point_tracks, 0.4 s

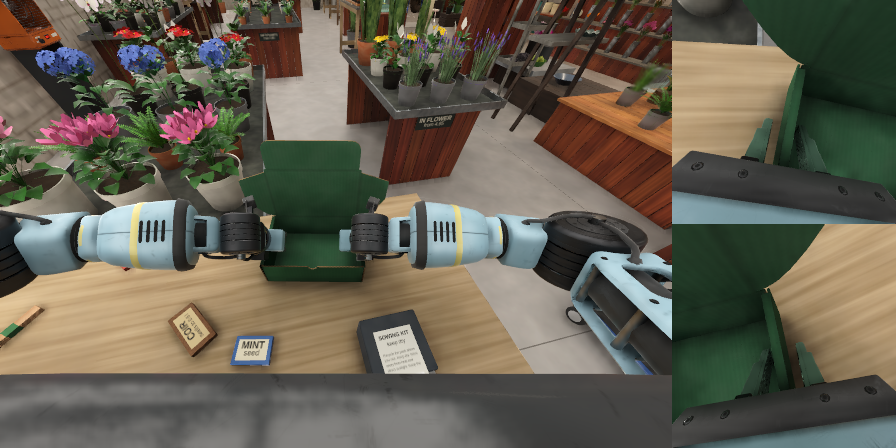R 66 58 621, 2 18 98, 100 1 -2, 33. L -176 56 617, 0 18 98, 100 1 0, 33. Base. Head 0 50. Camera 549, 0 -64 -77
0: (363.4, 239.2, 0.503)
1: (349.1, 243.9, 0.621)
2: (368.4, 244.1, 0.620)
10: (256.3, 238.5, 0.499)
11: (280.8, 243.4, 0.617)
12: (261.6, 243.1, 0.617)
base: (0.000, 0.000, 0.000)
head: (0.001, 0.872)

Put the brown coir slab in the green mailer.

0: (363.6, 239.2, 0.499)
1: (349.1, 243.7, 0.617)
2: (368.5, 243.9, 0.616)
10: (256.1, 237.8, 0.497)
11: (280.8, 242.9, 0.615)
12: (261.5, 242.6, 0.615)
base: (0.000, 0.000, -0.001)
